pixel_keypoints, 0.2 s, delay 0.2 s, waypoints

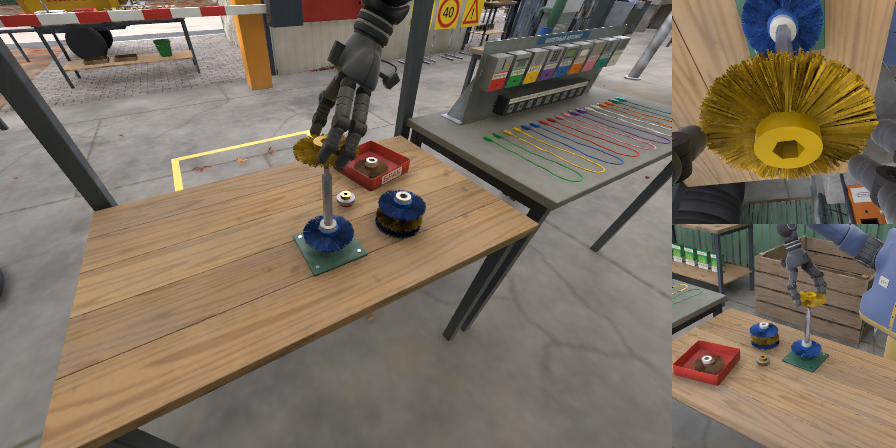R -21 -162 522, -42 77 48, 27 62 -74, 114, tips 0 -69 177, 15 73 178, -15 61 179. Camera 535, 0 -73 -68

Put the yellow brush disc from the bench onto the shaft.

R516280504481359494496395515t500521500i500476501m500490500
